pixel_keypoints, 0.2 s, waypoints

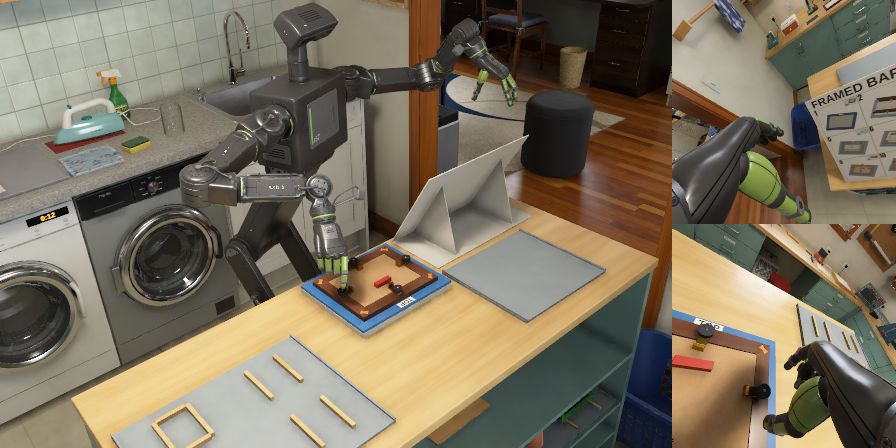R 6 127 1672, 5 86 50, 26 48 -84, 47, tips 14 5 124, 15 89 125, 6 44 70, -10 41 62, -22 40 55. L 486 -386 2054, 5 86 50, -85 -23 48, 96, tips 15 12 123, 21 -106 124, 4 -106 125, -13 -107 122, -28 -104 102. Base. Camera 1061, -6 -86 -50

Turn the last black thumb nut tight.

R495501495490553495505573495t501499500i500500500m500500503r500500502l501499503 L657257500 B500500500
